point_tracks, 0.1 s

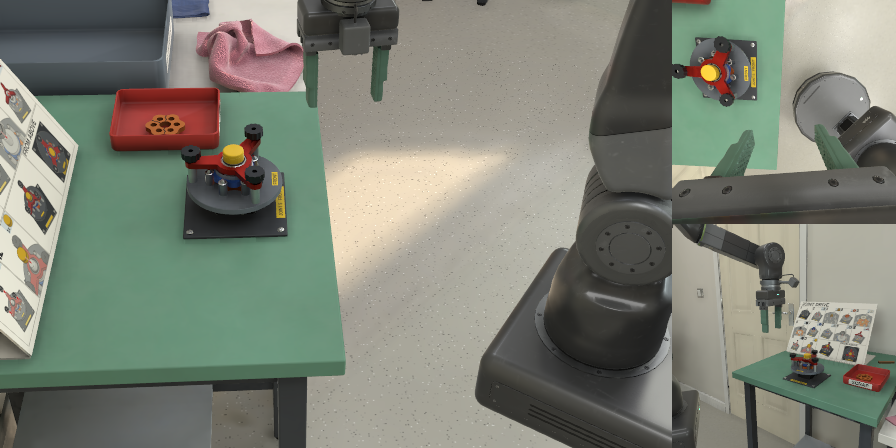R 10 -161 1198, -3 77 64, 97 -12 19, 70. Base. Camera 1705, 3 -77 -64
0: (347.4, 1.7, 1.122)
1: (307.2, 94.8, 1.190)
2: (379.1, 88.0, 1.207)
base: (0.000, 0.000, 0.000)

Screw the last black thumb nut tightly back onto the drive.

done
